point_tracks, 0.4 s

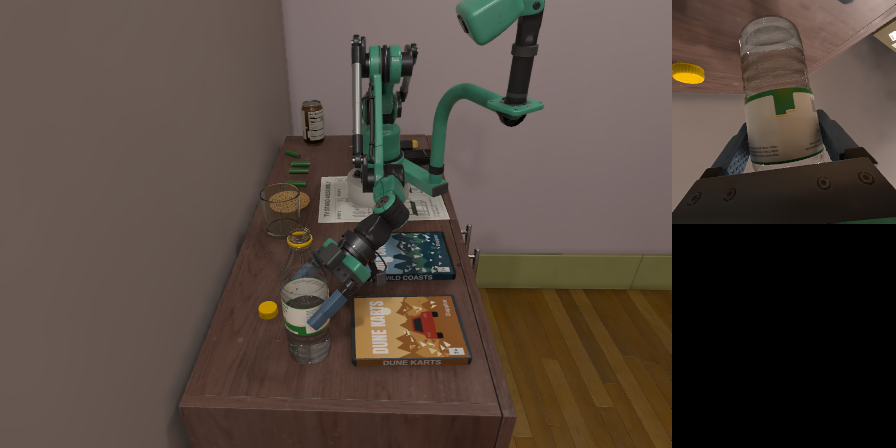R -45 111 640, -69 72 -11, 56 43 -71, 62. Camera 527, -4 -84 -54
0: (362.0, 241.2, 0.654)
1: (288.1, 288.1, 0.670)
2: (318.4, 321.0, 0.611)

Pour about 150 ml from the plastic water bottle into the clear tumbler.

0: (361.9, 239.2, 0.653)
1: (288.4, 286.8, 0.667)
2: (317.7, 318.3, 0.611)
